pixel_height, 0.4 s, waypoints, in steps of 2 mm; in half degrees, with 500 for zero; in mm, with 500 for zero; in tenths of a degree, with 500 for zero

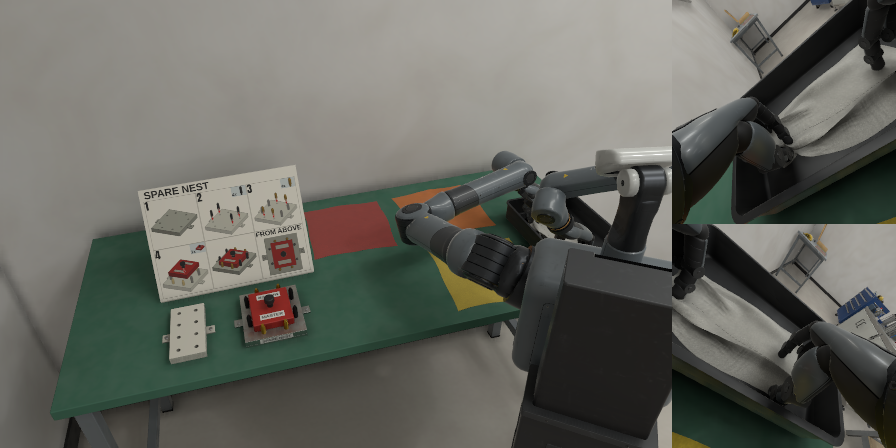R 589 937 1133, 2 100 1, 97 -3 22, 29, tips 17 15 123, 26 78 125, 6 44 75, -13 40 67. L 550 939 1315, 0 100 0, -97 0 -23, 0, tips 17 -38 122, 24 -55 123, 6 -44 65, -13 -42 58. Base. Camera 1778, -3 58 82, 100 6 0

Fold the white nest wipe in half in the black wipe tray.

R570254419500500500500t500500500i501500500m500500500r500500500 L535217420501500499500t501497499i500502499m500500500r500500500 B500500500
